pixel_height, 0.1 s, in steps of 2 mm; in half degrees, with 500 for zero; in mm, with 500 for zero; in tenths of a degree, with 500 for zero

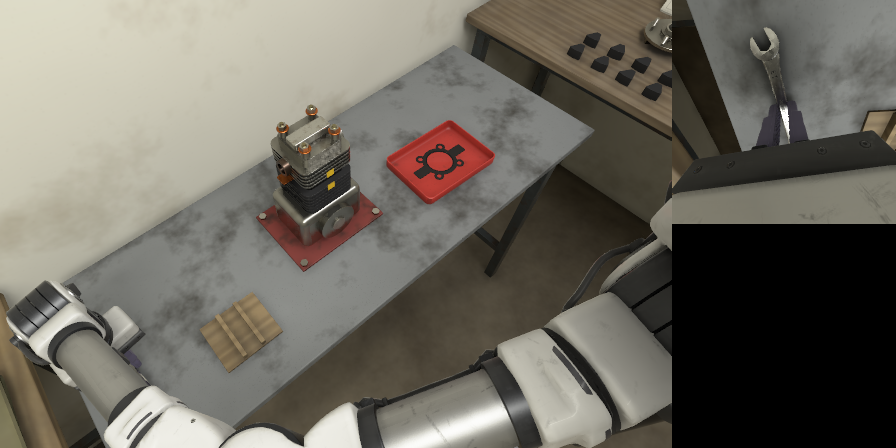R -370 719 205, 0 100 0, 66 0 75, 12. Base. Camera 1458, -4 84 55, 100 4 0

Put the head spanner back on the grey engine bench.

R128367366500500500520 B500500500
